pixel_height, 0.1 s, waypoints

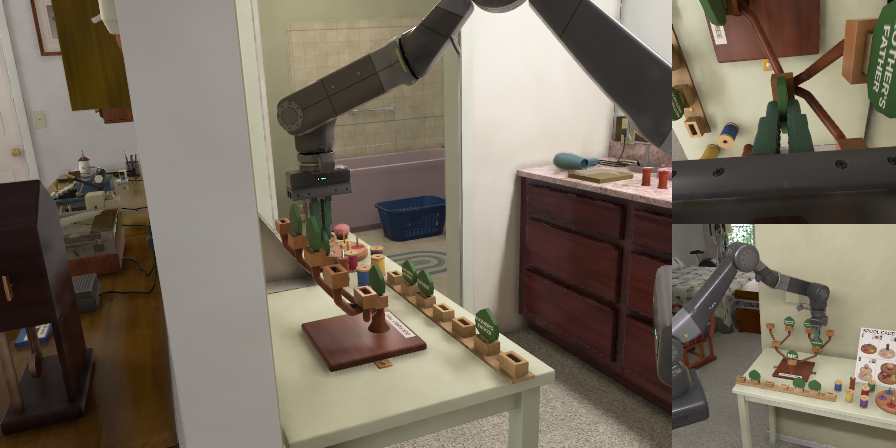R -44 271 964, 0 100 0, -95 0 -33, 7. Base. Camera 448, -2 26 97, 100 7 0

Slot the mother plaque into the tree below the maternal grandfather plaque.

R321232176499499500520 B500500500
